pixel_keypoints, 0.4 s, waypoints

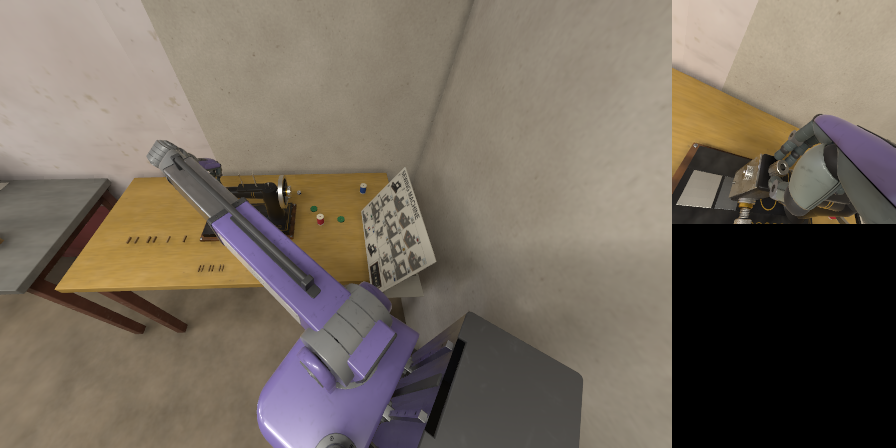R -463 -157 909, 0 62 78, 32 -75 59, 21, tips 15 30 120, 23 65 122, 5 65 122, -8 28 65, -17 31 56. Base. Head -55 52. Camera 1669, 0 -61 -79

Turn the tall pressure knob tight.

R363396499379443498375430502t500499500i500501500m501501500r500502508l499501510 B500500500
